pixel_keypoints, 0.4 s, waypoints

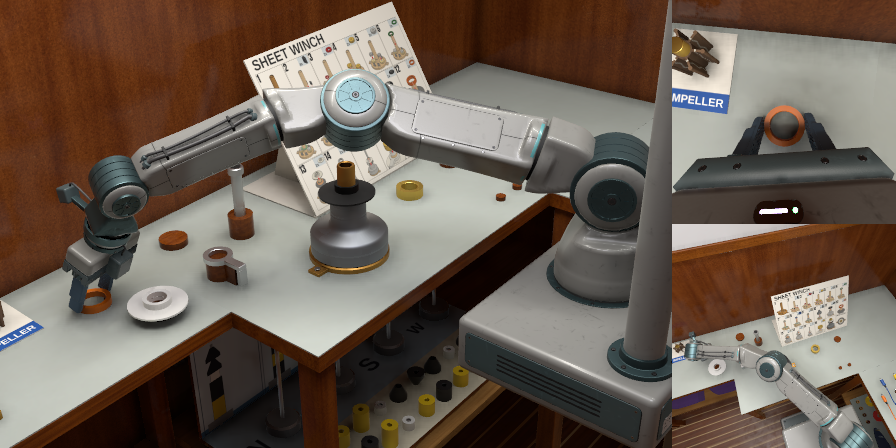R -378 107 1455, -33 71 62, 49 -43 76, 55. Base. Camera 806, -4 -87 -49

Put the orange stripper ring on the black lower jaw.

R275499493246595497275567491 B500500500
